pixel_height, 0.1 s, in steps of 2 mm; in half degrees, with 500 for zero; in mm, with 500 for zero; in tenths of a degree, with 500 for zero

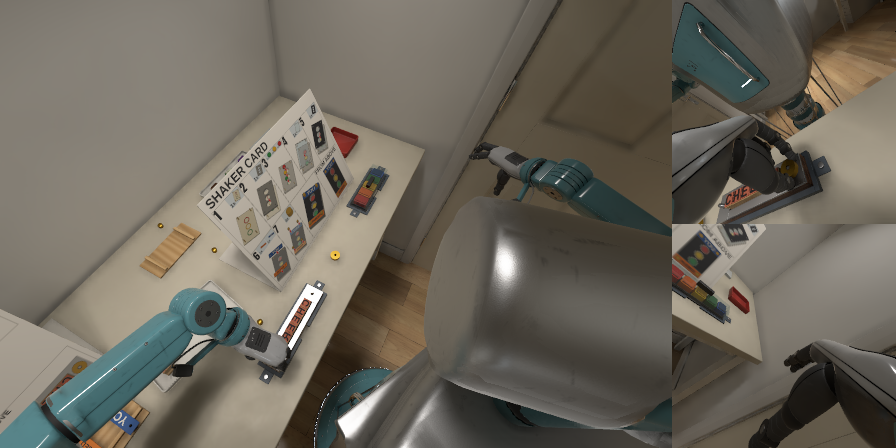R 431 597 560, 5 92 38, -46 -32 83, 96, tips 15 -12 123, 21 106 124, 4 106 125. L -102 685 107, 0 100 0, -97 0 24, 4, tips 5 -33 125, 25 -60 126, 7 -44 70. Base. Camera 1528, 4 84 54, 100 -4 0

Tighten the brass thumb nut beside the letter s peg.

R485172465t500500500i500500500m500500500 L272357422500500500496t496497500i503502500m500500499 B500500500
